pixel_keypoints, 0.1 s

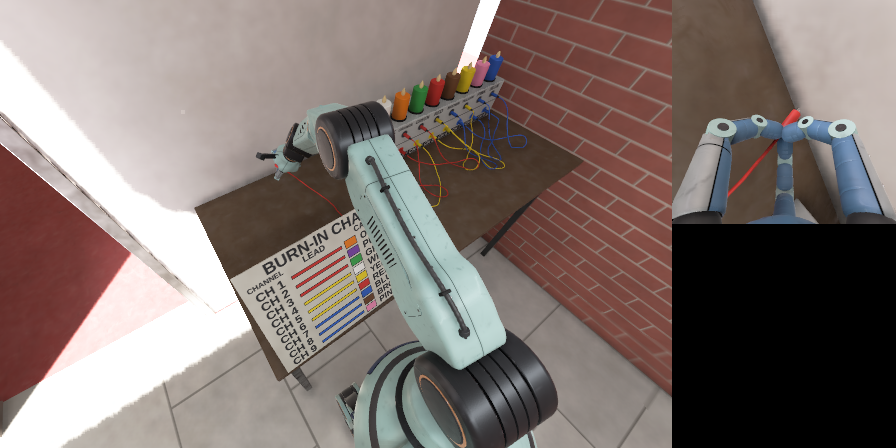R -196 -200 971, -41 11 90, 35 -90 27, 1, tips 0 -9 132, 5 3 130, -8 6 133. Base. Head -28 54. Camera 749, 0 -59 -81

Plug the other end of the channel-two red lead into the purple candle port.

R458383449448403456449400453t500512491i488493490m516489486
